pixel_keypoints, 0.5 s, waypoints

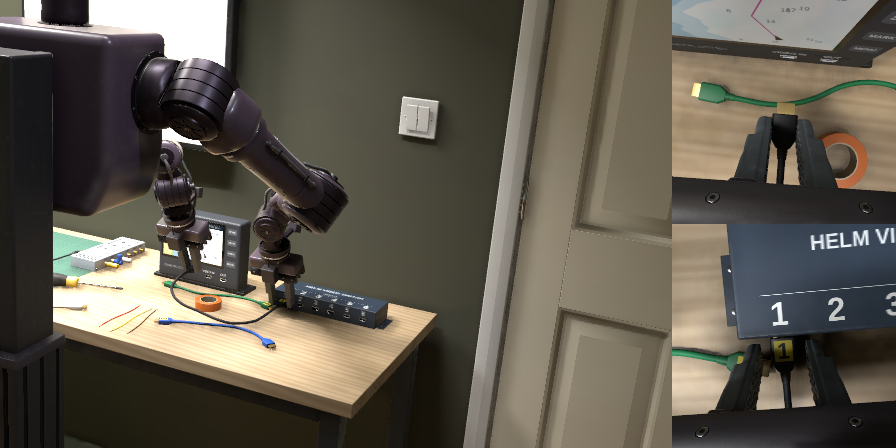R -122 169 1921, 7 83 55, 92 17 -37, 34. L -326 93 1938, 9 79 60, 92 17 -36, 19. Base. Camera 1466, 8 -96 -27

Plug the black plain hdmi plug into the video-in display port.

R436521482 L353516519367578520359576516 B500500500
